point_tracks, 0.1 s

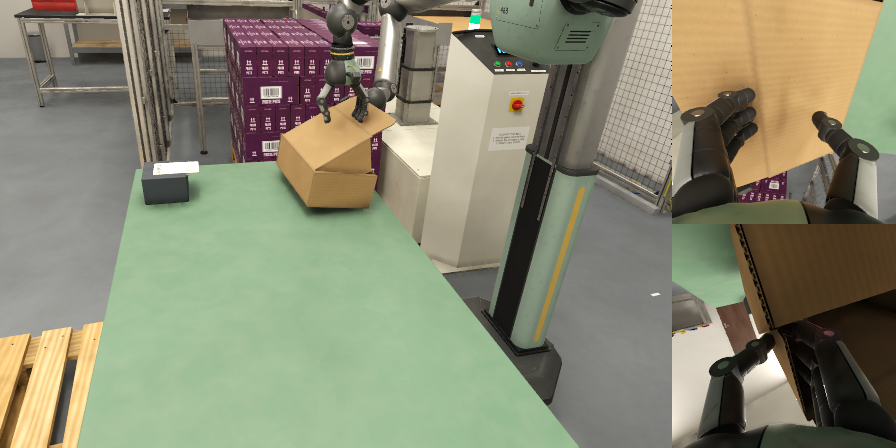R -40 -272 1463, -70 54 -47, 65 22 -73, 0, tips 0 -19 145, 23 -1 144, 0 -1 146, -23 1 147. L 18 -286 1293, 2 87 49, -96 16 -24, 66, tips 0 43 145, 23 -40 147, 0 -40 147, -23 -40 146. Base. Camera 587, 4 -88 -48
0: (349.0, 114.4, 1.519)
1: (319.4, 131.6, 1.470)
2: (323.7, 132.2, 1.456)
3: (0.000, -0.019, 0.145)
4: (0.023, -0.001, 0.144)
5: (0.000, -0.001, 0.146)
6: (-0.023, 0.001, 0.147)
10: (341.5, 67.9, 1.234)
11: (326.3, 116.2, 1.282)
12: (357.3, 112.9, 1.303)
13: (0.000, 0.043, 0.145)
14: (0.023, -0.040, 0.147)
15: (0.000, -0.040, 0.147)
16: (-0.023, -0.040, 0.146)
base: (0.000, 0.000, 0.000)

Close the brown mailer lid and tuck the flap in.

0: (349.1, 114.1, 1.519)
1: (319.5, 131.3, 1.470)
2: (323.7, 131.9, 1.456)
3: (0.000, -0.012, 0.143)
5: (0.000, -0.006, 0.143)
6: (-0.023, -0.007, 0.143)
10: (341.6, 65.3, 1.232)
11: (326.2, 113.7, 1.280)
12: (357.2, 110.7, 1.301)
13: (0.000, 0.042, 0.145)
14: (0.023, -0.041, 0.147)
16: (-0.023, -0.039, 0.147)
